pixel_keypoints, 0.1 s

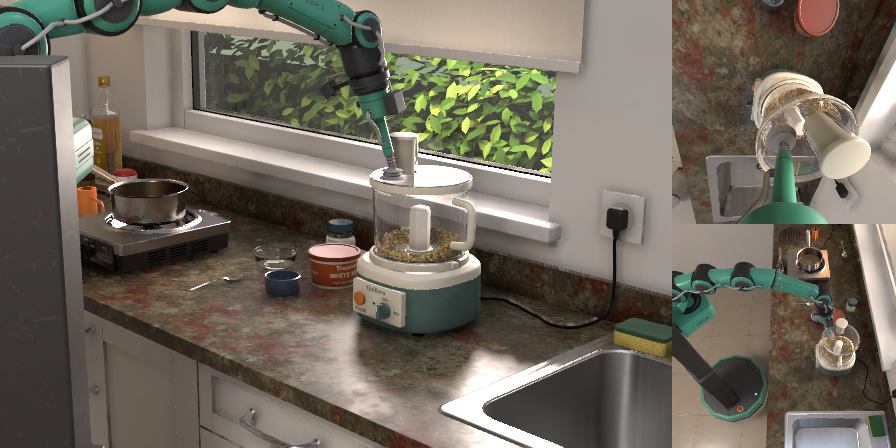R 106 -64 1925, 26 93 26, 51 -36 78, 40. Camera 678, 0 -97 -26

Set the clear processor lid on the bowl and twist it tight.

R535313497544421496560405497
